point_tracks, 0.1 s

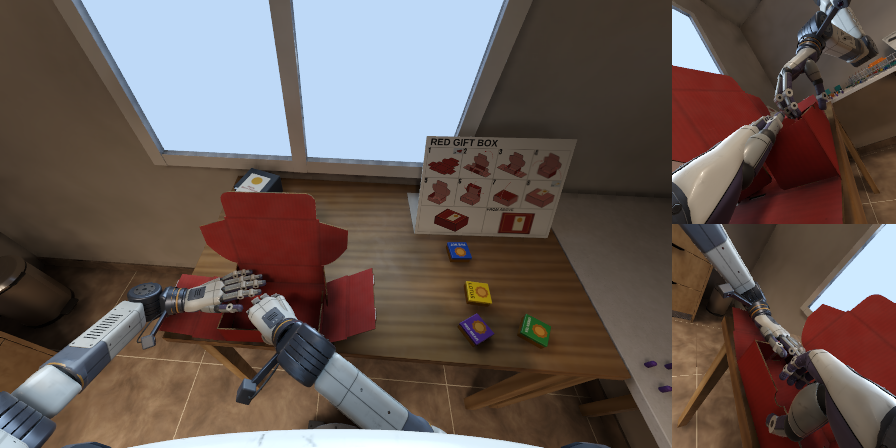R -157 234 628, -16 49 86, -65 -70 28, 51, tips 15 14 125, 21 80 126, 4 80 126, -13 80 122, -28 82 110. L -240 223 721, 68 46 57, -71 60 37, 29, tips 56 -104 74, 27 -143 97, 4 -154 102, -17 -145 98, -41 -123 82. Base. Head 0 50. Camera 709, 0 -64 -76
0: (262.4, 315.6, 0.525)
1: (274.9, 339.2, 0.618)
2: (256.8, 313.9, 0.638)
3: (0.015, 0.014, 0.125)
4: (0.021, 0.080, 0.126)
5: (0.004, 0.080, 0.126)
6: (-0.013, 0.080, 0.122)
7: (-0.028, 0.082, 0.110)
10: (198.0, 294.3, 0.653)
11: (237.0, 313.4, 0.730)
12: (248.1, 304.3, 0.712)
13: (0.056, -0.104, 0.074)
14: (0.027, -0.143, 0.097)
15: (0.004, -0.154, 0.102)
16: (-0.017, -0.145, 0.098)
17: (-0.041, -0.123, 0.082)
base: (0.000, 0.000, 0.000)
head: (0.000, 0.872)

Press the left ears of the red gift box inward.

0: (263.4, 311.0, 0.495)
1: (276.4, 336.5, 0.588)
2: (256.7, 310.5, 0.607)
3: (0.015, 0.015, 0.125)
4: (0.021, 0.079, 0.126)
5: (0.003, 0.080, 0.126)
10: (199.3, 295.6, 0.656)
11: (237.5, 315.8, 0.731)
12: (249.1, 306.1, 0.713)
13: (0.057, -0.103, 0.075)
14: (0.027, -0.143, 0.096)
15: (0.004, -0.153, 0.102)
16: (-0.018, -0.145, 0.098)
17: (-0.040, -0.123, 0.083)
